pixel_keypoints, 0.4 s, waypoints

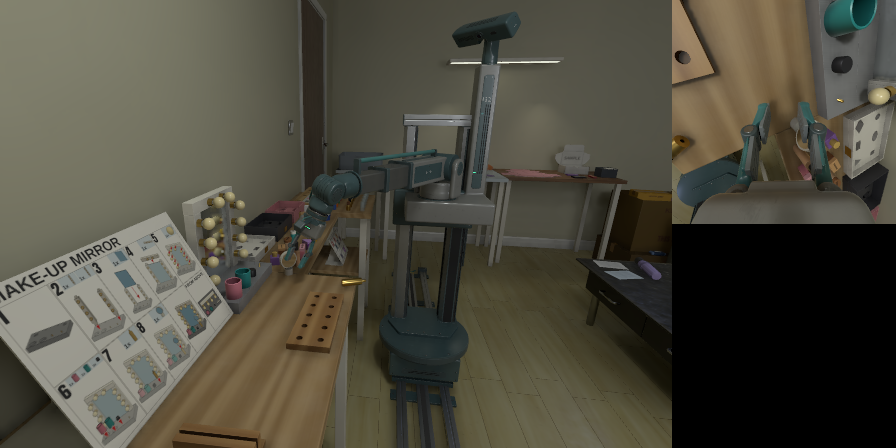R -118 104 1049, -42 88 21, -86 -46 20, 34. Base. Camera 492, 1 -96 -29

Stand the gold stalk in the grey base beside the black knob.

R509506513493559526479550485 B500500500
